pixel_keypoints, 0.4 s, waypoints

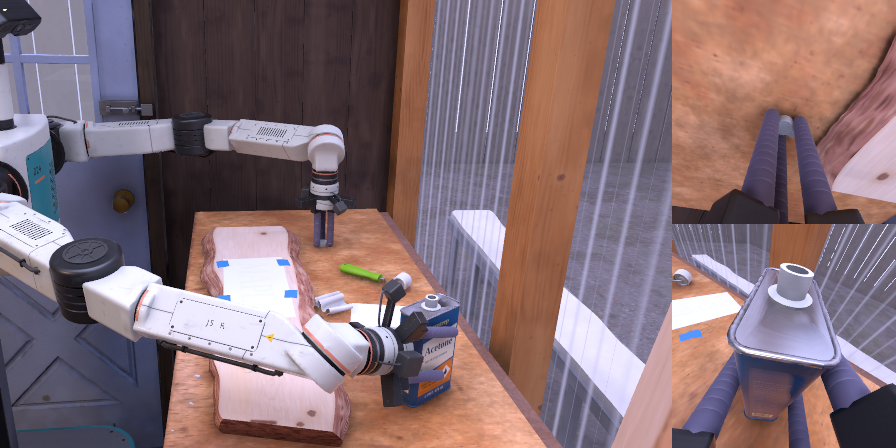R 155 195 995, 71 11 70, 57 -68 -47, 67. L -33 43 1586, -4 94 35, -77 20 -60, 22. Camera 640, 4 -93 -35

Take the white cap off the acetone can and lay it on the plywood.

R546691502583704497609668506 L487458501481528503490523499
